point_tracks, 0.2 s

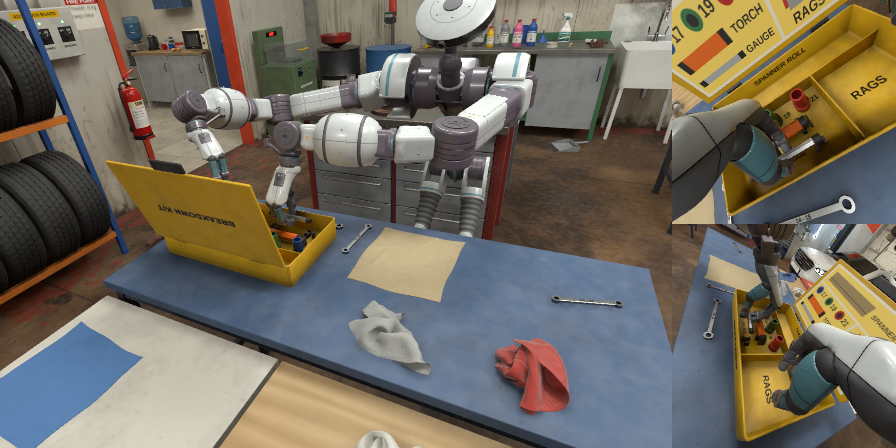R -376 -139 1282, 7 85 51, 47 43 -78, 36, tips 22 30 153, 30 86 155, 6 87 155. L -146 -27 1229, 22 64 74, 41 -75 52, 10, tips 22 -41 153, 30 -71 154, 6 -72 155. Base. Camera 668, -7 -86 -51
0: (210.6, 145.1, 1.221)
1: (217.3, 177.5, 1.304)
2: (221.4, 183.4, 1.261)
3: (0.022, 0.030, 0.153)
4: (0.030, 0.086, 0.155)
5: (0.006, 0.087, 0.155)
10: (275.5, 187.2, 1.140)
11: (290.4, 210.8, 1.237)
12: (285.7, 217.9, 1.221)
13: (0.022, -0.041, 0.153)
14: (0.030, -0.071, 0.154)
15: (0.006, -0.072, 0.155)
base: (0.000, 0.000, 0.000)

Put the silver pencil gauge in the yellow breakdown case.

0: (210.6, 145.2, 1.221)
1: (217.3, 177.6, 1.304)
2: (221.4, 183.5, 1.261)
10: (276.6, 191.9, 1.149)
11: (290.4, 216.3, 1.243)
12: (287.4, 221.0, 1.232)
13: (0.022, -0.052, 0.149)
14: (0.030, -0.065, 0.152)
15: (0.006, -0.069, 0.153)
